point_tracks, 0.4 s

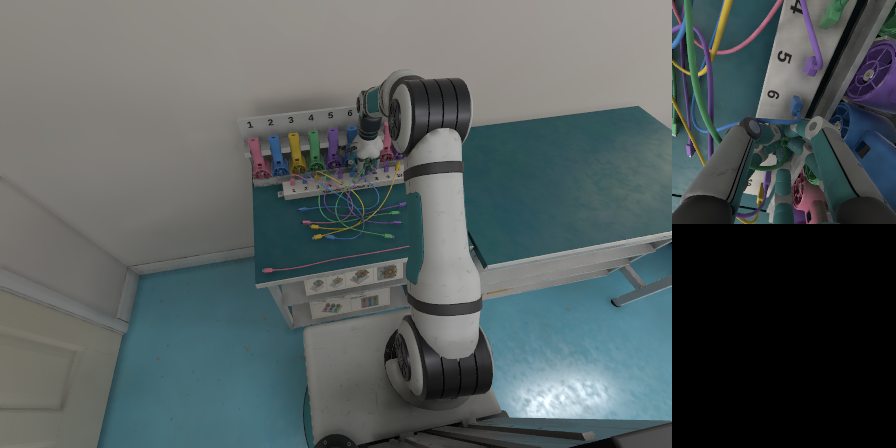R 99 -189 979, 0 56 83, 43 -75 51, 7, tips 0 -11 144, 12 -6 145, 6 8 144, -8 10 145, -10 -4 143. Base. Head -10 56. Camera 756, 0 -56 -83
0: (366.3, 141.4, 0.880)
1: (361.7, 171.4, 0.972)
2: (364.5, 166.5, 0.986)
3: (0.000, -0.011, 0.144)
4: (0.012, -0.006, 0.145)
5: (0.006, 0.008, 0.144)
6: (-0.008, 0.010, 0.145)
7: (-0.010, -0.004, 0.143)
base: (0.000, 0.000, 0.000)
head: (-0.172, 0.973)

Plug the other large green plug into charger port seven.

0: (366.4, 141.1, 0.879)
1: (361.7, 171.3, 0.971)
2: (364.6, 166.3, 0.985)
3: (0.000, -0.017, 0.145)
4: (0.015, -0.005, 0.144)
5: (0.009, 0.013, 0.144)
6: (-0.009, 0.012, 0.144)
7: (-0.015, -0.005, 0.144)
